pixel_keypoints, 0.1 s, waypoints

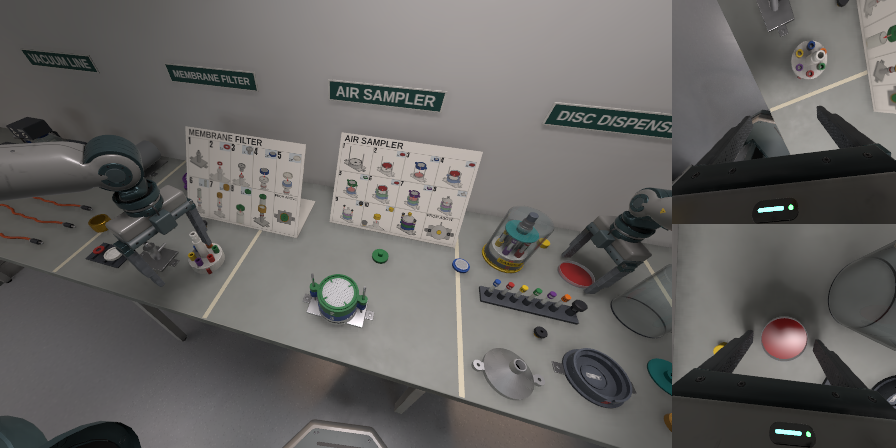R 705 136 769, 0 68 73, -7 73 -68, 112. L -352 80 611, 0 68 73, 50 -63 59, 120. Base. Camera 677, 0 -69 -73

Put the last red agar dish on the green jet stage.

R771532505727543504753601505 L322497500371520500320585499 B500501500
